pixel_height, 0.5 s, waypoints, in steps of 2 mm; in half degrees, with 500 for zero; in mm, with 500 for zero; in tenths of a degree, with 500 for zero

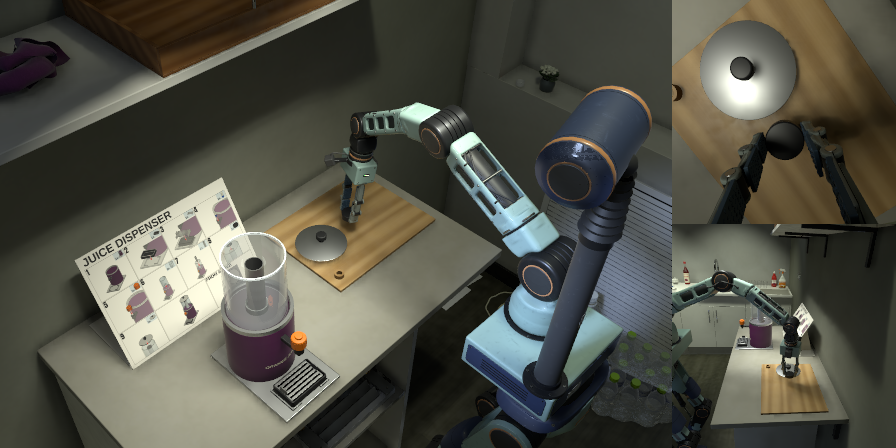R 63 1363 1532, -13 99 -6, -41 0 91, 47. Base. Camera 2245, 1 68 73, 100 -2 0

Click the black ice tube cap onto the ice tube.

R324206505500518500491 B500500500
